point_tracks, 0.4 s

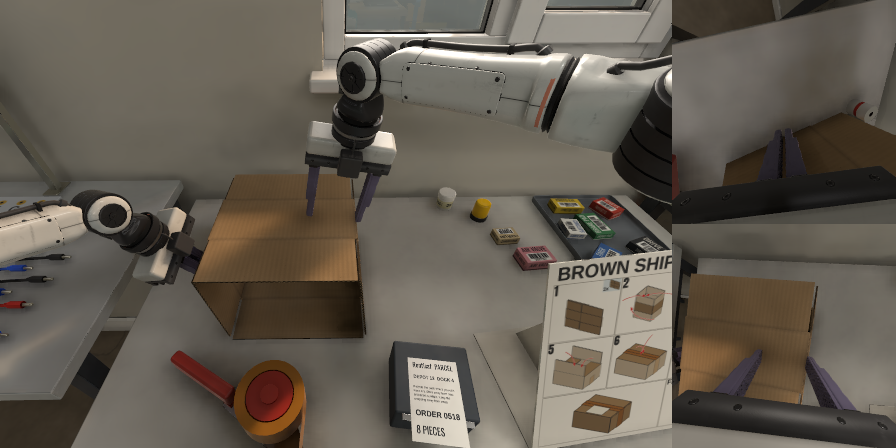R -2 -25 575, -16 63 76, 99 12 11, 80. L -249 106 661, 36 47 80, 7 -87 49, 6. Base. Head 0 43. Camera 575, 0 -73 -68
0: (346.1, 158.8, 0.484)
1: (307.1, 206.1, 0.570)
2: (360.2, 212.8, 0.581)
10: (174.1, 249.7, 0.564)
11: (219.4, 266.9, 0.667)
12: (216.4, 278.4, 0.654)
base: (0.000, 0.000, 0.000)
head: (-0.001, 0.749)

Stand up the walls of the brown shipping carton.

0: (347.4, 163.3, 0.489)
1: (310.2, 209.4, 0.575)
2: (357.5, 215.9, 0.586)
10: (148.5, 277.5, 0.501)
11: (205.2, 266.6, 0.616)
12: (193.5, 292.0, 0.612)
